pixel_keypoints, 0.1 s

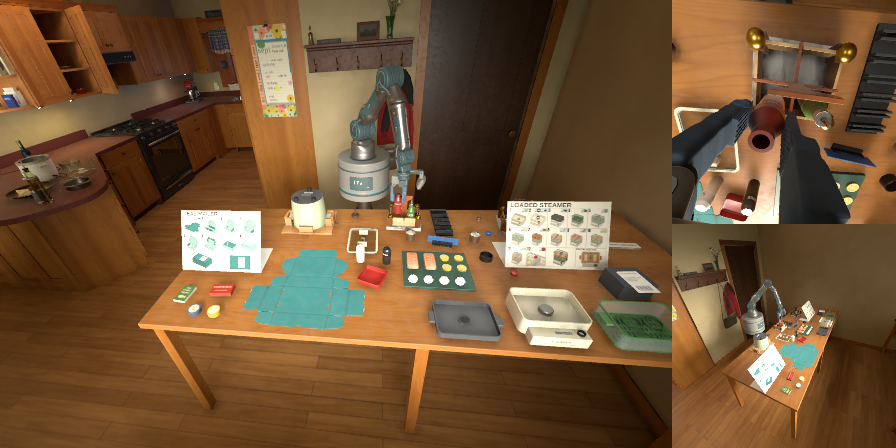R 363 -131 1587, 7 83 55, 94 13 -33, 40. Base. Camera 1730, -7 -84 -55

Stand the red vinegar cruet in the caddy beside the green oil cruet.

R566438508560467506568469510 B500500500
